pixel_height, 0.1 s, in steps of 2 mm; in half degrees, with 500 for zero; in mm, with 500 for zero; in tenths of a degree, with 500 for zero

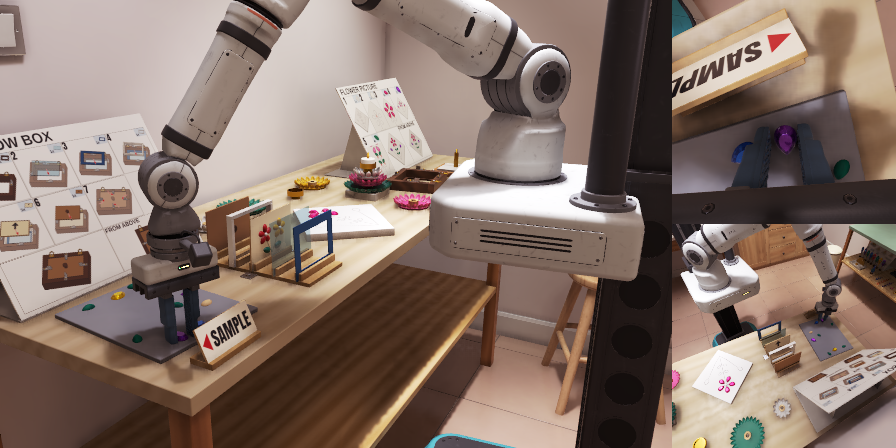R -225 421 806, 0 100 0, -74 0 -67, 22. Base. Camera 1200, 0 31 95, 100 0 0

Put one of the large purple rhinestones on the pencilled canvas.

R180331389500500500494
